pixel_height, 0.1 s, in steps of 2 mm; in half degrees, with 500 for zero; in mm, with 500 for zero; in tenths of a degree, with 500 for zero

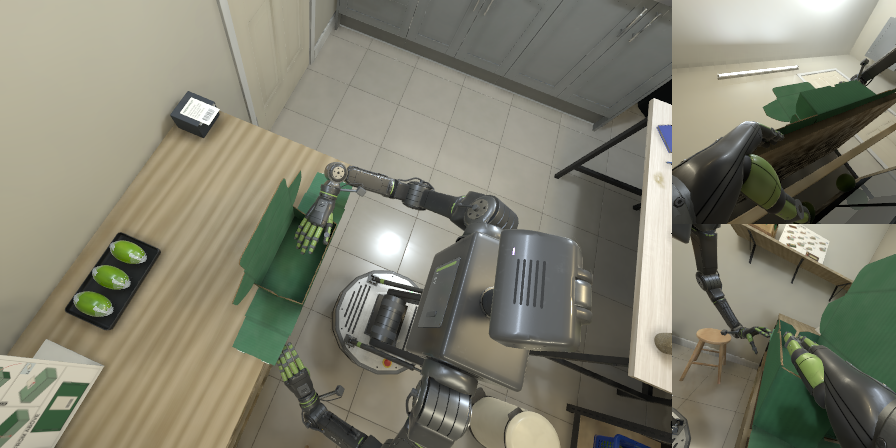R 42 1008 289, 2 85 -52, -50 -44 -75, 29, tips 55 104 74, 27 143 97, 4 153 102, -18 144 98, -40 123 85. L -50 1111 -72, -45 28 85, 13 96 -25, 96, tips 15 12 123, 21 -104 125, 3 -106 125, -13 -107 121, -28 -104 102. Base. Camera 1885, 8 94 32, 100 -9 0

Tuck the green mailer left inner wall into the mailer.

R321237433498500498501t500500500i500500500m501501499r500500500l500500500 L287346392502501501500t500500500i500499500m500501500r500500500l501499499 B500500500
